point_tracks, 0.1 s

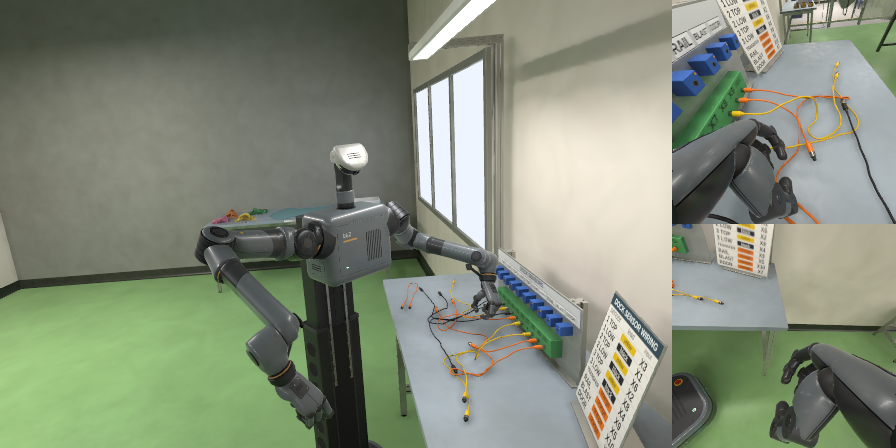R -63 456 1005, -1 81 59, 83 34 -44, 12, tips 18 26 107, 26 66 109, 6 44 75, -13 40 67. L 562 358 1646, -39 88 27, -42 -43 80, 12, tips 17 -27 108, 26 -67 109, 6 -43 75, -13 -40 66. Base. Camera 849, -9 -97 -22
0: (307.5, 384.3, 0.934)
1: (303.5, 409.7, 1.012)
2: (314.2, 416.9, 0.998)
3: (0.018, 0.026, 0.107)
4: (0.026, 0.066, 0.109)
5: (0.006, 0.044, 0.075)
6: (-0.013, 0.040, 0.067)
10: (493.3, 288.7, 1.614)
11: (475.4, 311.9, 1.658)
12: (481.0, 316.8, 1.633)
13: (0.017, -0.027, 0.108)
14: (0.026, -0.067, 0.109)
15: (0.006, -0.043, 0.075)
16: (-0.013, -0.040, 0.066)
base: (0.000, 0.000, 0.000)

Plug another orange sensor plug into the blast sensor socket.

0: (307.5, 384.4, 0.934)
1: (303.4, 409.7, 1.012)
2: (314.3, 417.0, 0.998)
4: (0.026, 0.067, 0.109)
5: (0.006, 0.044, 0.074)
6: (-0.013, 0.040, 0.068)
10: (494.8, 293.0, 1.577)
11: (477.4, 315.0, 1.636)
12: (481.2, 320.3, 1.609)
